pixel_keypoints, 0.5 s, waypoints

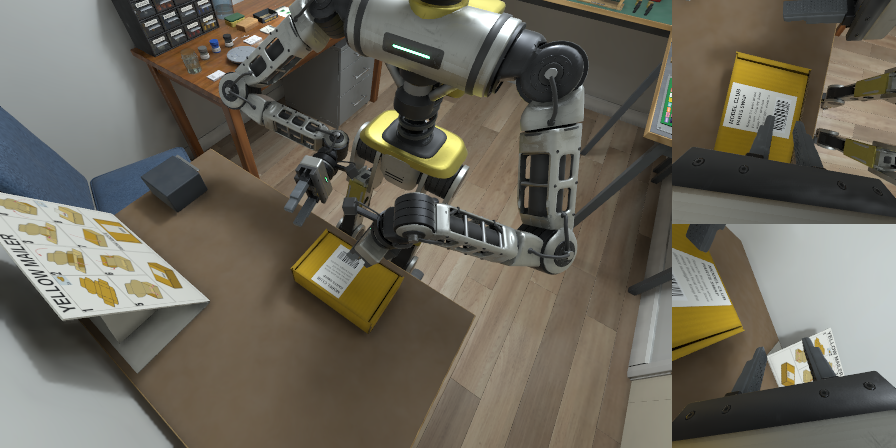R -90 -22 659, -43 82 -38, -20 -50 -84, 50. L 47 55 651, -36 32 87, 59 -65 48, 27. Base. Camera 691, 1 -56 -83

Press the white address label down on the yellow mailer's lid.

R483420497462493497452468497 L593524374563531406545569383 B500500500
